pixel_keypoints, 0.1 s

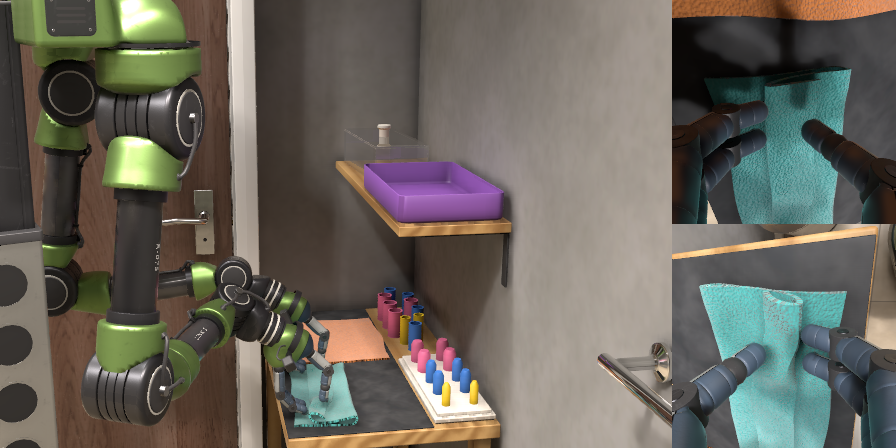R -45 322 1598, 36 89 28, -92 39 -6, 25, tips 0 -22 146, 12 21 147, -12 21 147. L -54 276 1766, 36 89 28, 93 -34 -14, 24, tips 0 21 145, 12 -20 146, -12 -20 147. Base. Camera 1480, 0 -97 -24

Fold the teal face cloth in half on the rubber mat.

R455673501489751501461765500t500496500i500504500m500504500 L456622500486696499462705499t500504500i500495500m500495500 B500500500
